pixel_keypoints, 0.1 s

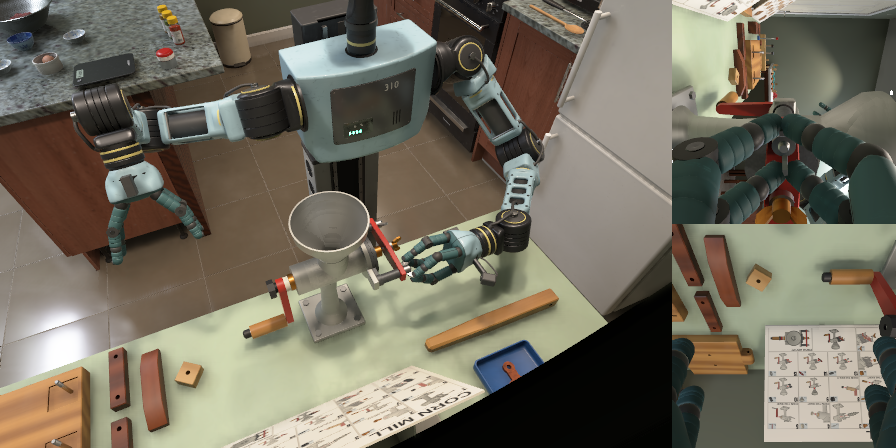R -301 28 711, 23 91 35, 93 -31 21, 112, tips 19 -66 131, 19 66 131, -19 66 131, -19 -66 131. L 147 82 795, -93 31 -20, -5 -64 -76, 0, tips 19 5 129, 19 -8 131, -19 -6 130, -19 8 132. Base. Camera 832, -5 -65 -76

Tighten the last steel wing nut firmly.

R295422500283542500361505500t500500500i500500500m500500500r500500500 L630531500576556503577568498t500483490i500533477m500528480r500466475 B500500500
